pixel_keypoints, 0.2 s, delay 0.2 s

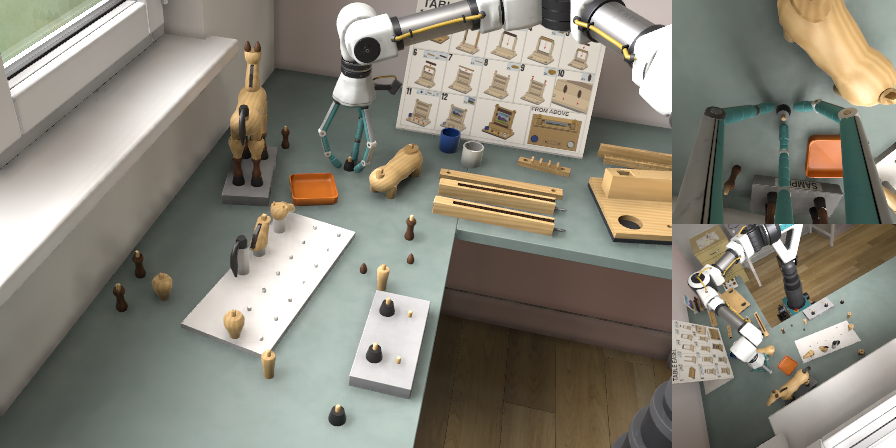R 29 -129 1474, -5 80 60, -37 54 -75, 34, tips 0 -23 200, 20 11 200, -20 11 200. Base. Camera 1535, 5 -80 -60

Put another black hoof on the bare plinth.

R516331500516401497509413504t500506500i495497500m505498500 B500500500
